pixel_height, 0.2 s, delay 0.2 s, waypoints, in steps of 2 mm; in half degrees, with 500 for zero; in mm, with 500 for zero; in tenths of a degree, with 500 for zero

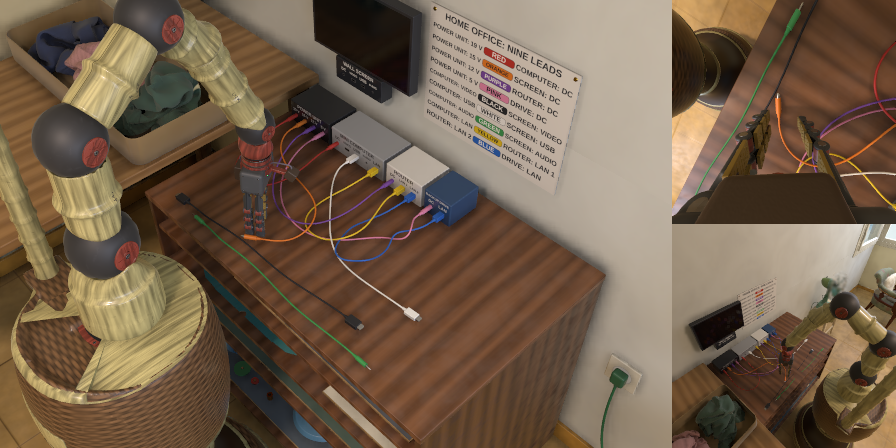R -207 1303 1306, -6 100 1, 23 0 97, 44. Base. Camera 2063, -2 71 70, 100 2 0

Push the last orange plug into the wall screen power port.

R257226373500499500500 B500501500
